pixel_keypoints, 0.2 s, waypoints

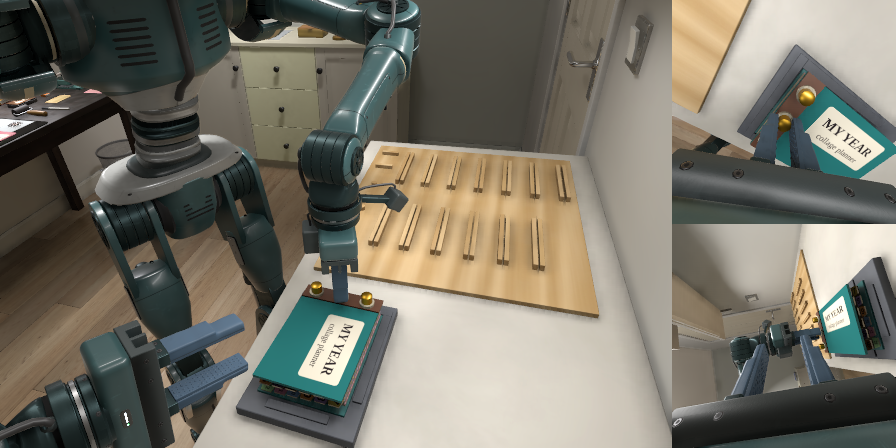R -103 121 450, 77 -27 57, -1 90 44, 40. L 6 93 667, 5 83 55, 6 55 -83, 15. Base. Camera 521, -6 -83 -56

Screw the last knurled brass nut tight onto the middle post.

R266774500393646500399717500 L501493499502602510507589489 B500500500
